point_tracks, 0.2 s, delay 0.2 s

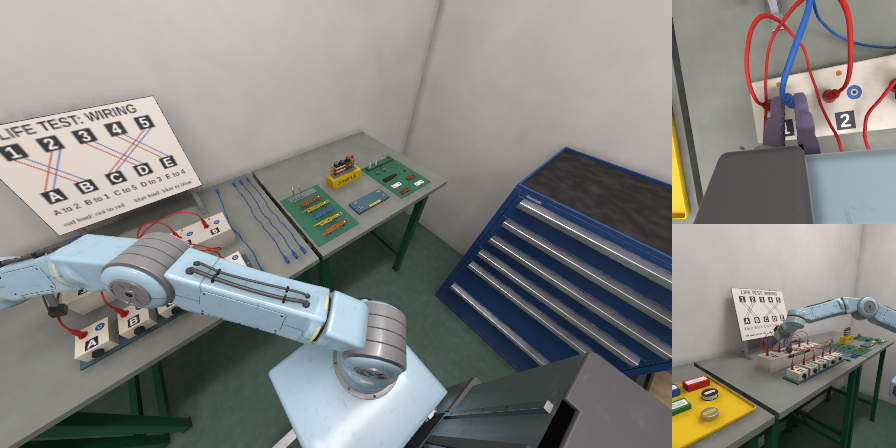R -699 116 588, -42 4 91, 80 -45 39, 11. Base. Camera 1497, 0 -67 -74
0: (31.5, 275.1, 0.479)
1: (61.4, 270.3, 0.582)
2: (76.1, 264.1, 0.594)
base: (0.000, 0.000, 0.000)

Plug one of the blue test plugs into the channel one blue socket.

0: (34.6, 276.4, 0.483)
1: (66.3, 270.3, 0.589)
2: (75.8, 266.3, 0.596)
